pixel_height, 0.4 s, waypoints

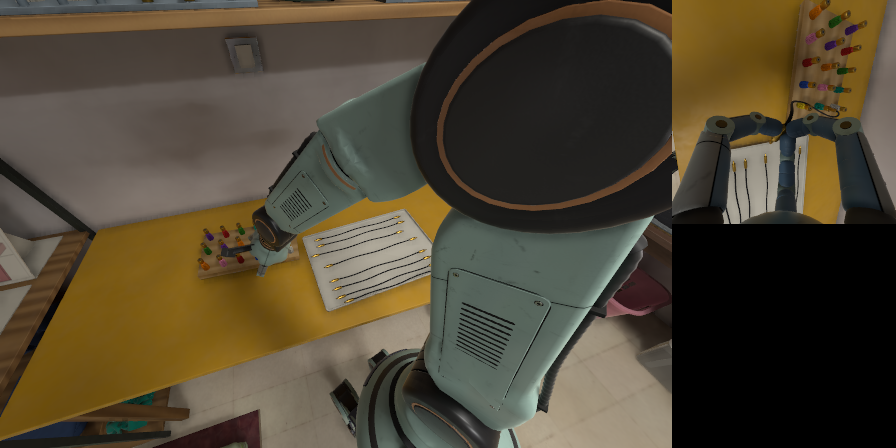R -189 510 331, -38 89 27, 14 -23 96, 5, tips 0 -11 132, 8 7 132, -5 8 132. Base. Head -34 49. Camera 713, 0 75 66, 100 0 0

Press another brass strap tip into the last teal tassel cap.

R250218293519529548495t500513491i485489486m512488487 E500500
